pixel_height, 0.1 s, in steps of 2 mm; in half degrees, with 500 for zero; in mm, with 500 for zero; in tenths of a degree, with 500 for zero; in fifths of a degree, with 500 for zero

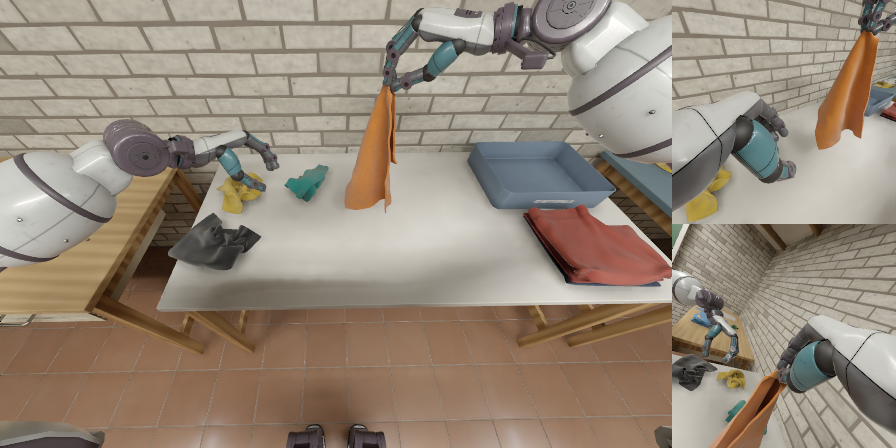R 121 205 527, -52 82 24, -74 -57 34, 0, tips 22 53 151, 29 70 153, 7 67 152. L -179 401 473, 58 82 0, -28 20 -94, 49, tips 21 -23 153, 30 -93 155, 5 -93 155. Base. Head 0 52. Camera 1483, 0 79 62, 100 0 0

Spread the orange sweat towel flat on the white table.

R395080639500505500500t503524489i500481492m500495498 L268173543499497497501t500500500i500500500m500501500 B500500500 E500500
